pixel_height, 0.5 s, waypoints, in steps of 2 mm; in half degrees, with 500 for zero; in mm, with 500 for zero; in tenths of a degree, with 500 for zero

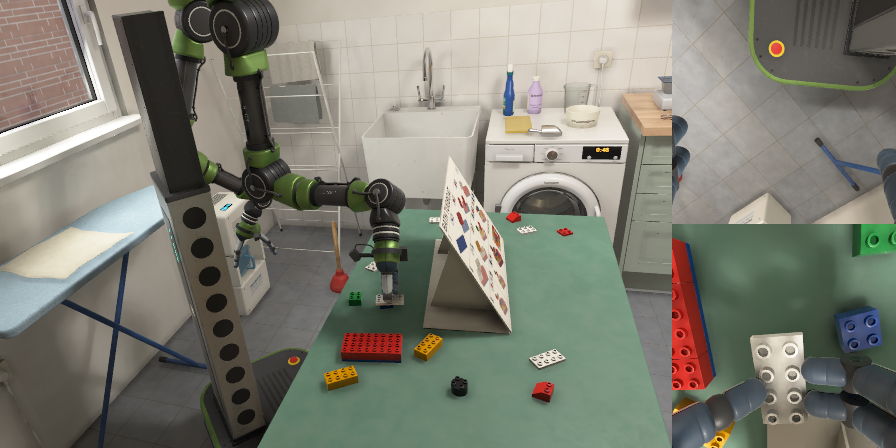R 51 684 962, -1 100 -5, 13 5 99, 21, tips 0 -19 129, 12 19 131, -12 19 130. L -401 905 1617, 4 100 1, -89 4 -46, 126, tips 0 75 145, 12 -74 147, -12 -74 147. Base. Camera 1627, -5 44 89, 99 11 0

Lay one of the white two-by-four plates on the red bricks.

R384340462499503500485t500504499i500496499m500497499 L254256361500500500500i500500500m500500500 B500500500
